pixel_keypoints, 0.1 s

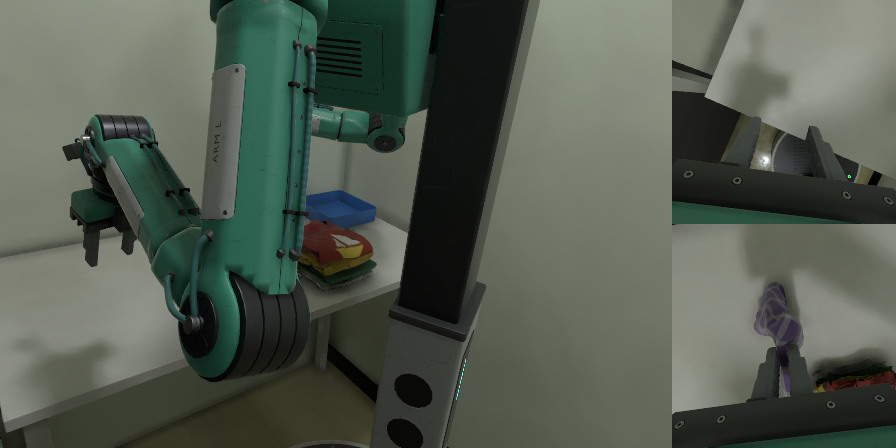R -264 -112 1289, -13 89 43, 78 -18 60, 11. L -371 45 771, -33 78 53, 60 -26 76, 50. Base. Camera 603, 9 -92 -38

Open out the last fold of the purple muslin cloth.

R414372522409434523417433519 L281451500
